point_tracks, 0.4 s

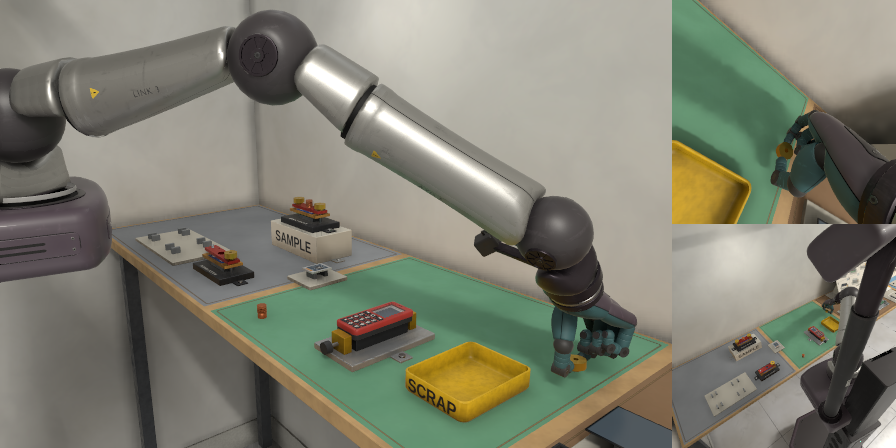R 308 187 705, 1 97 25, 78 -17 60, 11, tips 18 28 107, 18 64 108, 7 44 65, -10 41 59, -22 41 53. Base. Camera 379, -1 -97 -25
0: (585.3, 281.2, 0.675)
1: (569.5, 373.6, 0.696)
2: (582.0, 365.6, 0.715)
3: (0.018, 0.028, 0.107)
4: (0.018, 0.064, 0.108)
5: (0.007, 0.044, 0.065)
6: (-0.010, 0.041, 0.059)
7: (-0.022, 0.041, 0.053)
base: (0.000, 0.000, 0.000)

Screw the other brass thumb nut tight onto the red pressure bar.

0: (526.9, 225.8, 0.708)
1: (517.0, 314.8, 0.732)
2: (523.5, 310.1, 0.746)
3: (0.017, 0.031, 0.105)
4: (0.019, 0.059, 0.106)
7: (-0.021, 0.041, 0.053)
